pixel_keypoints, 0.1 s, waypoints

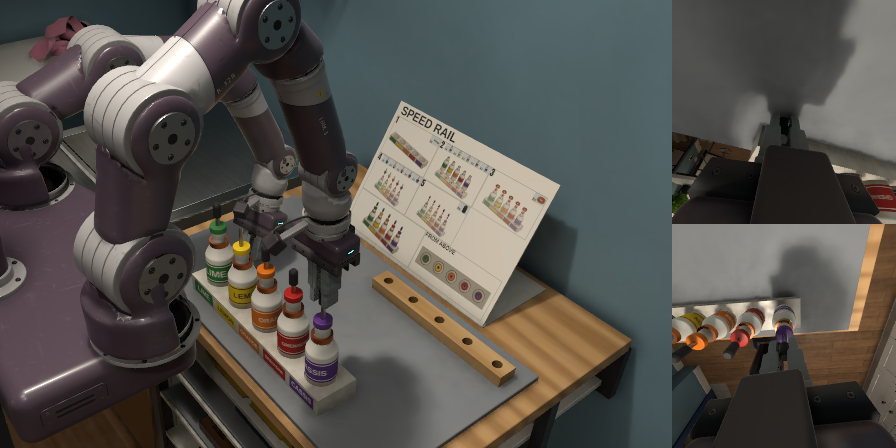R -18 107 1135, -4 82 57, 71 43 -57, 14. L -172 79 1490, -25 92 31, 79 38 -49, 14. Base. Camera 1806, 4 -82 -57

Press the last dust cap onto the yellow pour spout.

R489520507482608503492618510 L427475499417560502410554497 B500501500
